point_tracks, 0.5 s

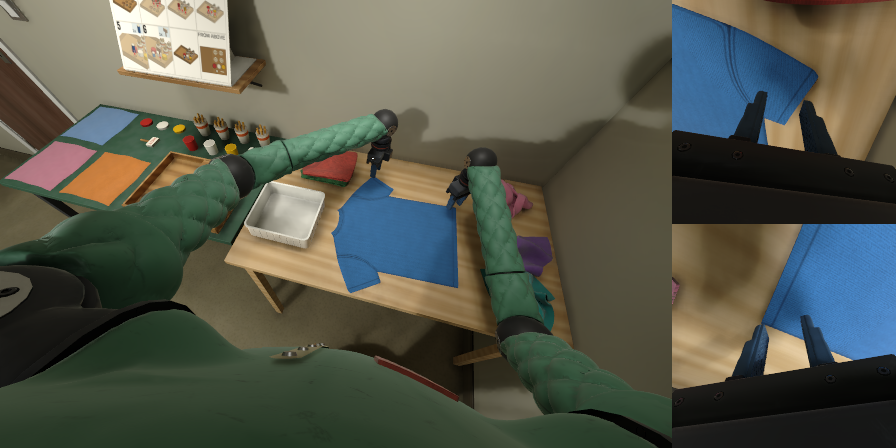R 441 -74 966, 1 55 84, -90 36 -23, 38. L 154 -207 1008, 0 55 84, 48 -73 48, 38. Base. Camera 1602, 0 -55 -84
0: (467.2, 181.0, 0.865)
1: (459.8, 200.4, 0.972)
2: (447.4, 205.7, 0.959)
10: (379.2, 144.9, 0.908)
11: (377.6, 165.0, 1.022)
12: (371.6, 174.5, 0.994)
base: (0.000, 0.000, 0.000)

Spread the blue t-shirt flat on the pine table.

0: (466.9, 182.4, 0.875)
1: (458.6, 201.2, 0.983)
2: (448.2, 207.2, 0.968)
10: (384.0, 153.4, 0.947)
11: (383.6, 172.8, 1.058)
12: (374.9, 180.0, 1.036)
